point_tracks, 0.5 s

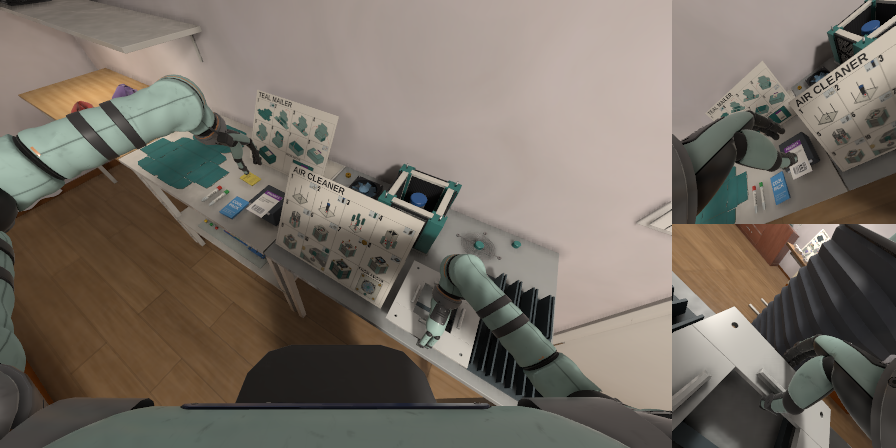R 243 284 611, 0 61 79, -55 66 -51, 50, tips 12 9 104, 18 71 105, 3 72 105. L -222 -136 578, 1 73 68, -35 64 -68, 38, tips 13 -35 104, 17 -86 105, 3 -85 105. Base. Head 0 52. Camera 706, 0 -61 -79
0: (444.2, 317.7, 0.516)
1: (431.5, 319.2, 0.629)
2: (422.4, 343.1, 0.593)
3: (0.012, 0.009, 0.104)
4: (0.018, 0.071, 0.105)
5: (0.003, 0.072, 0.105)
10: (231.2, 118.5, 0.496)
11: (238.9, 174.2, 0.559)
12: (253.0, 163.1, 0.598)
13: (0.013, -0.035, 0.104)
14: (0.017, -0.086, 0.105)
15: (0.003, -0.085, 0.105)
base: (0.000, 0.000, 0.000)
head: (-0.001, 0.899)

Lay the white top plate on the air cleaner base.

0: (470.9, 302.0, 0.473)
1: (454.4, 311.2, 0.579)
2: (442.0, 326.7, 0.556)
3: (0.014, 0.043, 0.095)
4: (0.017, 0.052, 0.102)
5: (0.004, 0.058, 0.102)
10: (231.3, 118.4, 0.496)
11: (238.9, 174.2, 0.558)
12: (253.1, 163.0, 0.598)
15: (0.004, -0.086, 0.105)
head: (-0.001, 0.897)
